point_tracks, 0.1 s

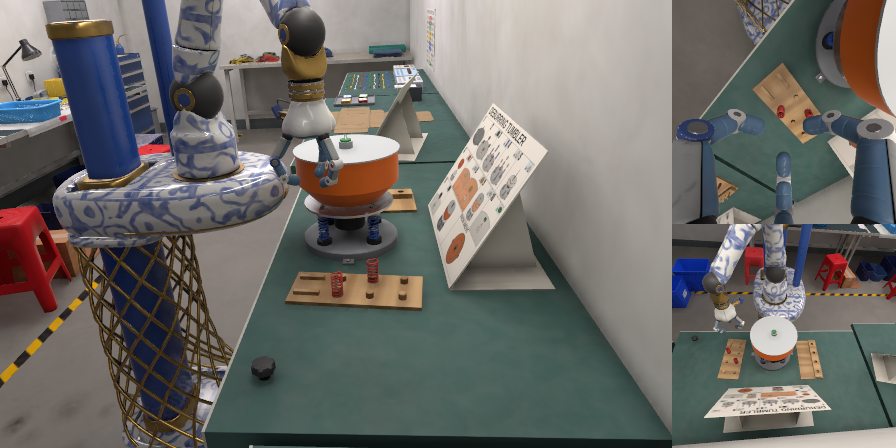R -40 -74 894, 5 91 41, 98 -13 15, 46, tips 0 -31 132, 27 15 132, -27 15 133. Base. Camera 506, -6 -91 -40
0: (307.3, 114.6, 0.845)
1: (294.2, 183.8, 0.889)
2: (330.5, 179.5, 0.899)
3: (0.000, -0.031, 0.132)
4: (0.027, 0.015, 0.132)
5: (-0.027, 0.015, 0.133)
base: (0.000, 0.000, 0.000)

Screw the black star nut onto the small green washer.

0: (298.6, 136.6, 0.812)
1: (285.5, 208.0, 0.853)
2: (322.6, 202.3, 0.868)
